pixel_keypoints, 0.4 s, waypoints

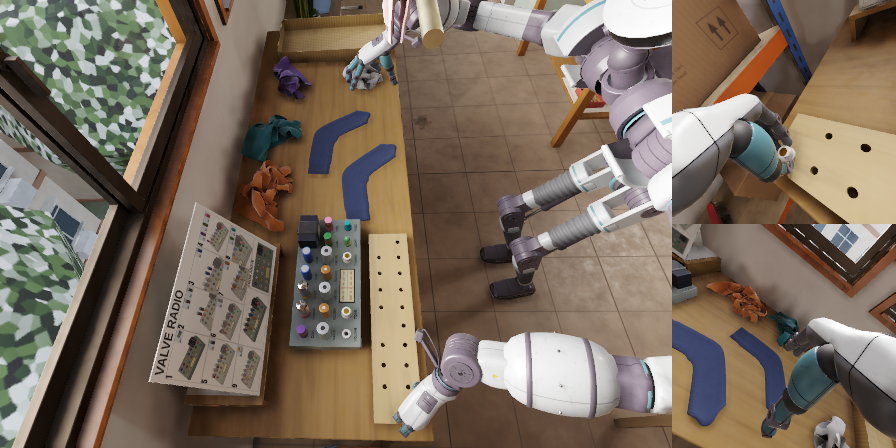R 125 -479 1221, 7 51 86, -100 7 4, 119, tips 21 -14 152, 30 130 154, 6 130 155. L 190 464 907, 7 51 86, 63 -69 36, 17, tips 22 -40 153, 34 -77 154, 9 -78 154. Base. Camera 1867, -7 -51 -86

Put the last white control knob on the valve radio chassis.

R536240500i500500500m500500500 L581766483577767482572778488t501491498i499505498m500504498 B500500500
